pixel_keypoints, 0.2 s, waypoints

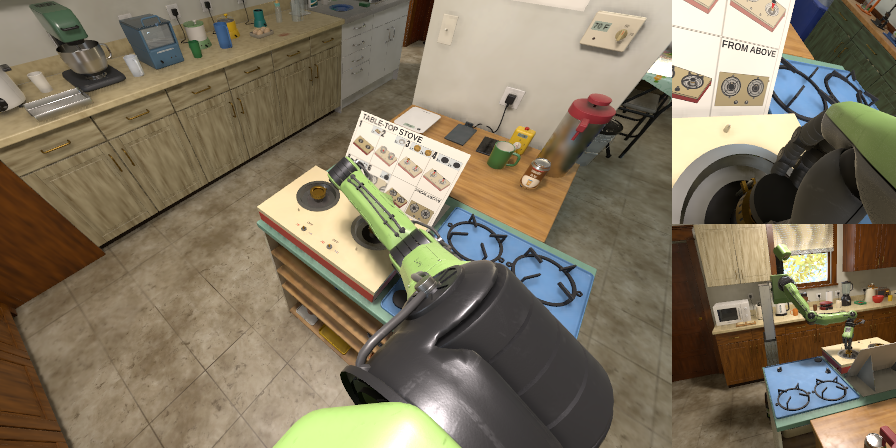R 126 -13 857, 0 64 76, 100 -3 3, 37, tips 15 20 124, 25 72 125, 6 71 125, -10 42 56. Base. Head -45 50. Camera 1632, 0 -64 -77

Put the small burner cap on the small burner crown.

R544450501533493502547493501t504536487i497480494m500481493r500500500 B500500500
